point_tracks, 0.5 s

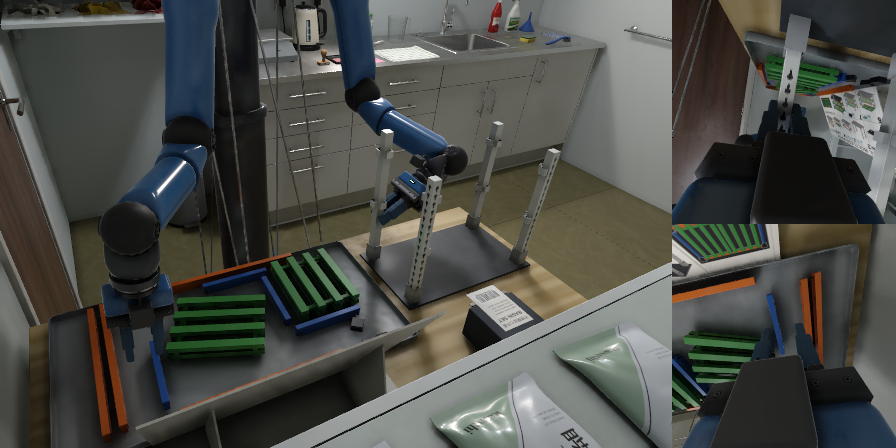R -312 201 756, -11 87 48, -88 14 -45, 32. L 107 -20 1116, -79 61 -8, 47 52 -71, 19. Base. Camera 730, 5 -83 -56
0: (135.9, 286.9, 0.699)
1: (159.9, 342.3, 0.768)
2: (125.4, 350.7, 0.744)
10: (418.4, 184.6, 1.125)
11: (384.1, 218.9, 1.101)
12: (375.2, 210.6, 1.130)
base: (0.000, 0.000, 0.000)

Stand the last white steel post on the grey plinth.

0: (135.8, 286.9, 0.699)
1: (159.8, 342.4, 0.768)
2: (125.4, 350.7, 0.744)
10: (416.8, 193.8, 1.140)
11: (380.8, 225.7, 1.123)
12: (376.3, 221.4, 1.137)
